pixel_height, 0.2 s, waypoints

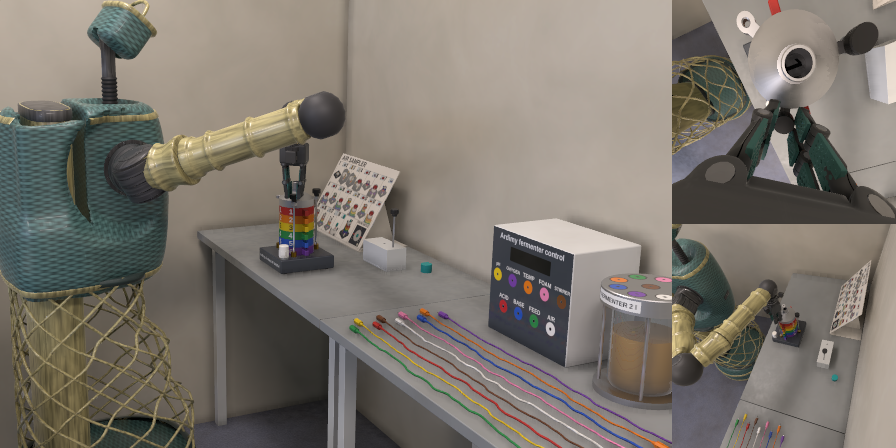R -118 530 2645, 0 100 0, 98 0 -19, 22. Base. Camera 780, 0 23 97, 100 -2 0

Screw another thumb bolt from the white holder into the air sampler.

R293191249500517500492 B500500500
